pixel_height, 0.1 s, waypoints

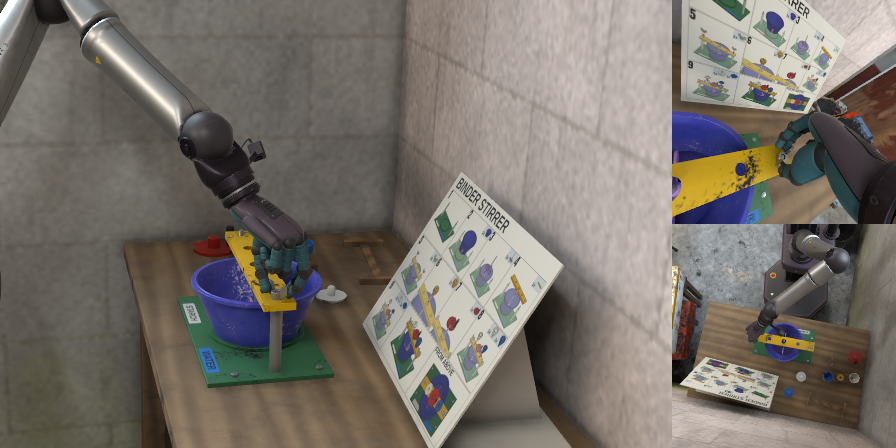R -56 603 1497, 1 100 1, 91 0 -41, 18, tips 4 29 124, 23 60 125, 8 65 126, -10 41 62, -21 40 56. Base. Camera 746, 1 32 95, 100 -4 0

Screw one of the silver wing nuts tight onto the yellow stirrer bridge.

R278285141499513501484t510504500i500501500m497496498r499500501l500500501 B500500500
